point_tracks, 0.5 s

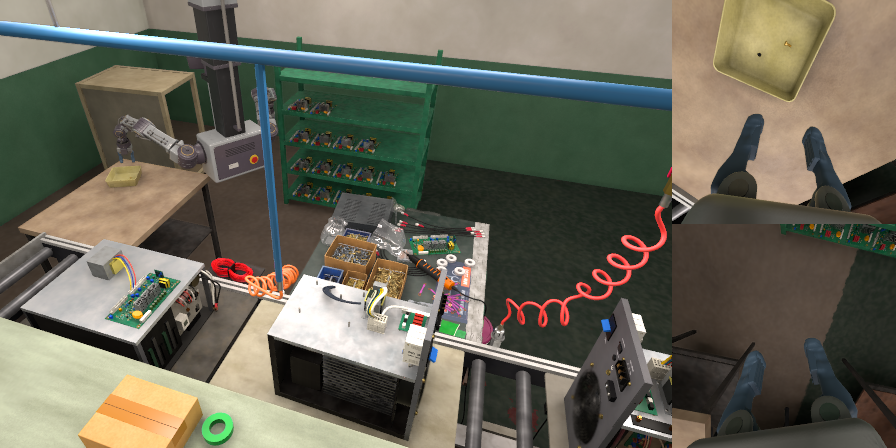R -427 -639 2791, -3 71 70, 99 -8 14, 43. L -1148 -353 2390, -12 75 65, 95 -10 29, 43. Base. Camera 1323, 1 -80 -59
0: (267.2, 106.7, 2.707)
1: (263.7, 123.8, 2.787)
2: (273.5, 123.3, 2.795)
10: (122.1, 139.8, 2.312)
11: (132.6, 158.6, 2.399)
12: (120.1, 159.2, 2.381)
base: (0.000, 0.000, 0.000)

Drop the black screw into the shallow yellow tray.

done
